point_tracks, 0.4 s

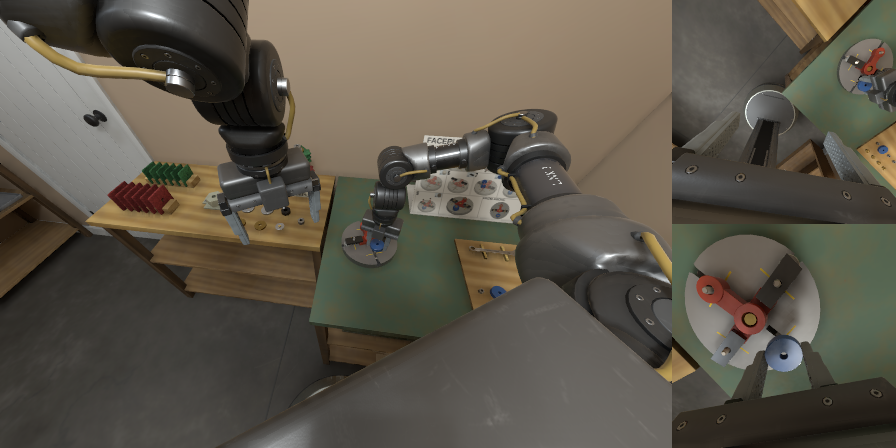R 134 64 728, 0 66 75, 92 30 -26, 44. L -93 1 377, 0 66 76, 92 -30 26, 110. Base. Camera 674, 0 -65 -76
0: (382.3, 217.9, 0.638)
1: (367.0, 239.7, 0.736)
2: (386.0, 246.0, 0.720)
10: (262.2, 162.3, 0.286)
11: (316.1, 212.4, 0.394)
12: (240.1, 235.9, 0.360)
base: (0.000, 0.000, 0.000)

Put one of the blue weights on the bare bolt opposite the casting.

0: (382.1, 219.6, 0.641)
1: (368.3, 241.3, 0.739)
2: (384.3, 246.7, 0.725)
10: (262.2, 162.5, 0.286)
11: (316.1, 212.5, 0.394)
12: (240.1, 236.1, 0.360)
